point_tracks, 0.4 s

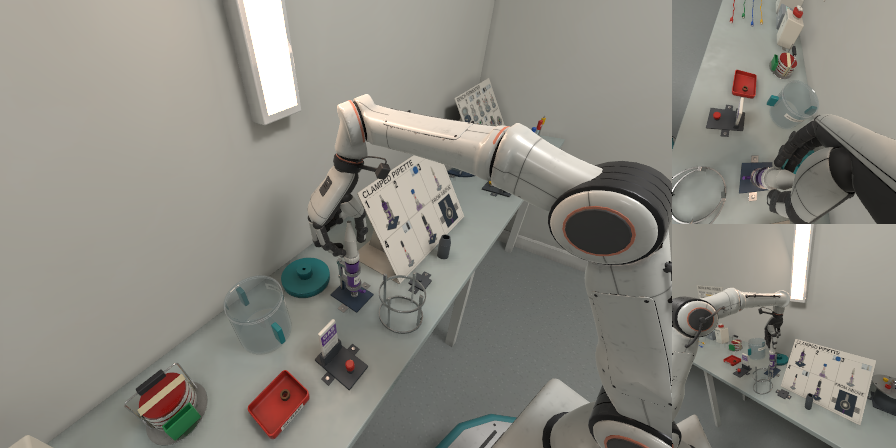R 34 45 749, 39 67 64, -88 48 4, 36, tips 21 38 177, 34 95 178, 9 96 178, -14 57 94, -30 56 85. Base. Camera 702, -9 -79 -60
0: (329.2, 207.0, 0.673)
1: (358.5, 235.6, 0.748)
2: (338.6, 246.4, 0.750)
3: (0.021, 0.038, 0.177)
4: (0.034, 0.095, 0.178)
5: (0.009, 0.096, 0.178)
6: (-0.014, 0.057, 0.094)
7: (-0.030, 0.056, 0.085)
base: (0.000, 0.000, 0.000)

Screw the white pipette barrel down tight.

0: (335.6, 212.7, 0.653)
1: (354.2, 232.2, 0.758)
2: (343.3, 250.4, 0.737)
3: (0.022, 0.038, 0.177)
4: (0.034, 0.096, 0.178)
5: (0.009, 0.095, 0.178)
6: (-0.014, 0.057, 0.093)
7: (-0.030, 0.055, 0.084)
